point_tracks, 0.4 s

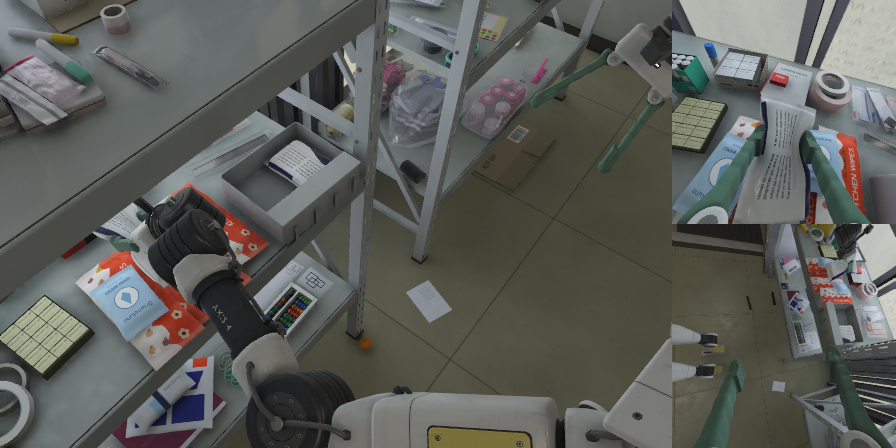R 355 -138 825, -54 60 59, -70 -71 8, 124. L -374 13 1012, -64 8 76, 53 -68 51, 52. Camera 940, 0 -60 -80
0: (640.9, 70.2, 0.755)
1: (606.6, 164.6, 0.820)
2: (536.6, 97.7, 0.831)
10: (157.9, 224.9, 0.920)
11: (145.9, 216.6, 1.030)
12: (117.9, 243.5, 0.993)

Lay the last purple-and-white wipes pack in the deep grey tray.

0: (641.2, 70.2, 0.754)
1: (606.9, 164.7, 0.819)
2: (536.8, 97.8, 0.831)
10: (158.0, 224.5, 0.919)
11: (145.5, 216.8, 1.028)
12: (118.6, 242.6, 0.993)
